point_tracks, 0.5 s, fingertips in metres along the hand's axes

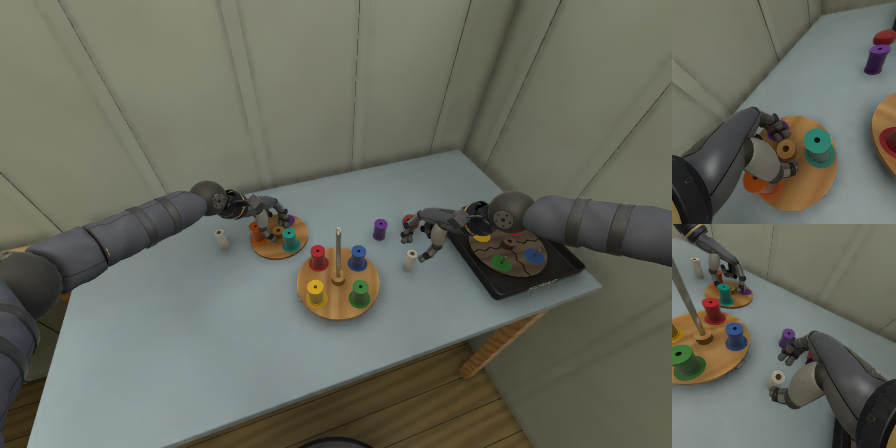R 180 53 681, -32 74 60, -42 -68 60, 42, tips 15 18 125, 23 75 126, 6 75 125, -10 40 66, -21 39 59. L -154 17 795, 29 72 63, -37 69 -62, 38, tips 15 -20 125, 24 -73 125, 6 -73 125, -10 -40 66, -21 -40 60. Base. Head 0 48. Camera 628, 0 -67 -74
0: (442.4, 205.8, 0.610)
1: (422.3, 256.5, 0.663)
2: (406.4, 236.9, 0.700)
3 thumb: (0.015, 0.018, 0.125)
4 index: (0.023, 0.075, 0.126)
5 middle: (0.006, 0.075, 0.125)
6 ring: (-0.010, 0.040, 0.066)
7 little: (-0.021, 0.039, 0.059)
10: (256.4, 193.9, 0.719)
11: (271.6, 237.1, 0.777)
12: (282.2, 221.8, 0.813)
13 thumb: (0.015, -0.020, 0.125)
14 index: (0.024, -0.073, 0.125)
15 middle: (0.006, -0.073, 0.125)
16 ring: (-0.010, -0.040, 0.066)
17 little: (-0.021, -0.040, 0.060)
base: (0.000, 0.000, 0.000)
head: (-0.001, 0.838)

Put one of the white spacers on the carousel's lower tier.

0: (440.3, 211.8, 0.622)
1: (419.7, 260.2, 0.676)
2: (405.7, 242.6, 0.710)
3 thumb: (0.016, 0.024, 0.124)
4 index: (0.023, 0.072, 0.125)
5 middle: (0.006, 0.073, 0.125)
6 ring: (-0.010, 0.040, 0.065)
7 little: (-0.021, 0.039, 0.060)
10: (256.1, 193.8, 0.719)
11: (271.4, 237.0, 0.777)
12: (282.0, 221.8, 0.812)
13 thumb: (0.015, -0.021, 0.125)
15 middle: (0.006, -0.073, 0.126)
16 ring: (-0.010, -0.040, 0.065)
17 little: (-0.021, -0.040, 0.059)
